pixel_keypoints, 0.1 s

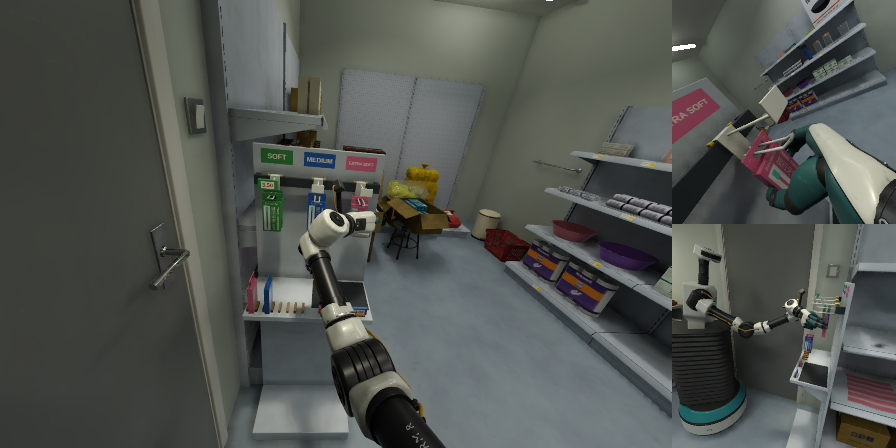R 72 -29 776, -7 -15 99, 99 6 8, 50, tips 15 14 124, 24 78 125, 7 78 125, -10 42 56, -22 42 51. Base. Head -35 16. Camera 602, 10 -91 -41

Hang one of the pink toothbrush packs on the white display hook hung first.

R528493508513484508530486506t501514499i500493500m500493498r500500500l500500500 B500500500 E501500
